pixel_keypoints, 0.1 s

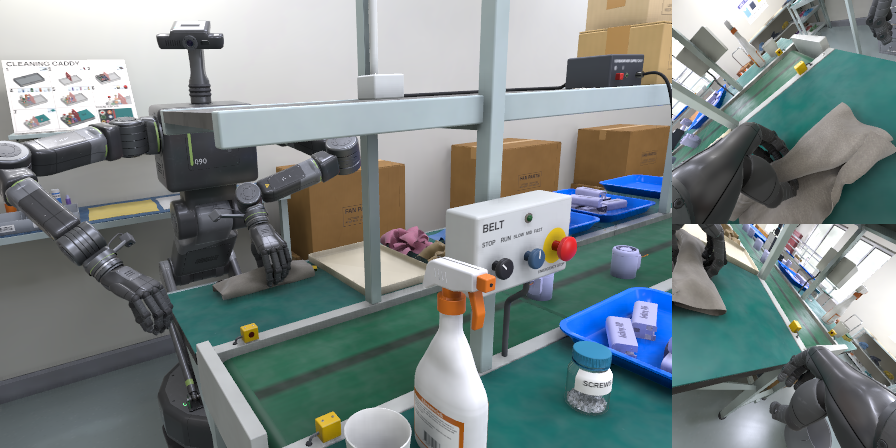R -378 210 967, 20 96 22, 94 -12 -33, 30, tips 15 24 124, 21 69 126, 4 69 125, -12 70 122, -28 72 109. L -174 139 1179, 9 97 21, -51 -14 85, 33, tips 16 -23 124, 21 -72 125, 4 -71 125, -12 -68 122, -28 -68 109. Base. Camera 461, -5 -96 -27

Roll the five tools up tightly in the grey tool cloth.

R303568500i500500500m500500500r500499500l500500500 L425512500428577498434584503t500499500i500502500m500501500r500502500l500500500 B500500500
